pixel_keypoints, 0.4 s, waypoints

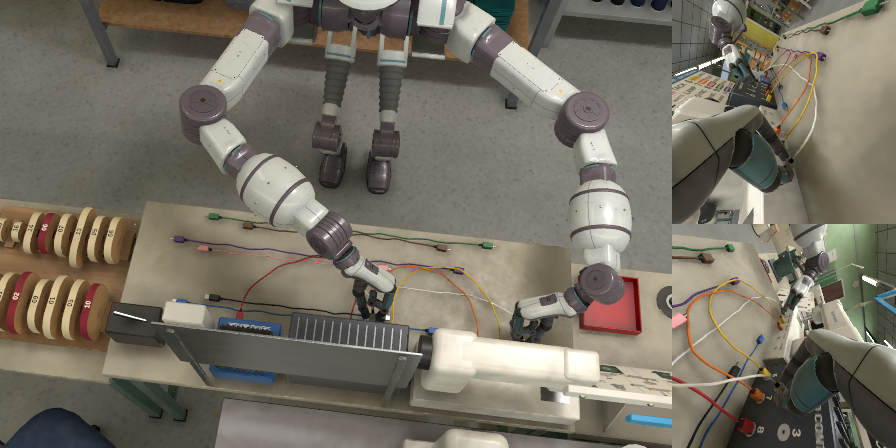R 91 220 1700, -5 86 51, 98 14 -13, 2, tips 21 42 153, 24 74 155, 9 56 78. L 474 294 1748, -17 83 53, 98 18 5, 2, tips 21 -42 153, 25 -73 155, 9 -55 79. Base. Camera 1757, 1 -42 -91

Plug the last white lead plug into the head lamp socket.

R541571500533630499539631500t502509498i501491498m500500500 L700617500688672500681670500t501490497i501510497m500500500 B500500500
